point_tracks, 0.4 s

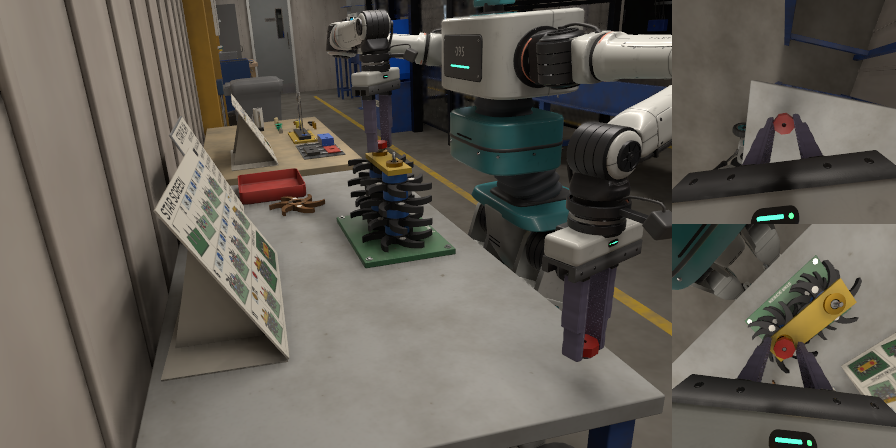R 101 -186 1228, 8 93 35, -61 32 -73, 47. L 327 157 696, 8 93 35, -86 24 -46, 34. Base. Camera 1272, -8 -93 -35
0: (375.9, 90.3, 1.186)
1: (386.4, 140.0, 1.252)
2: (370.6, 146.1, 1.204)
10: (591.2, 259.7, 0.654)
11: (569.3, 349.6, 0.684)
12: (595.7, 335.5, 0.709)
base: (0.000, 0.000, 0.000)

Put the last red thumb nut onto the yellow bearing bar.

0: (375.8, 90.1, 1.186)
1: (373.9, 140.3, 1.259)
2: (383.3, 145.5, 1.197)
10: (591.3, 259.7, 0.654)
11: (577.8, 345.1, 0.691)
12: (587.8, 339.8, 0.701)
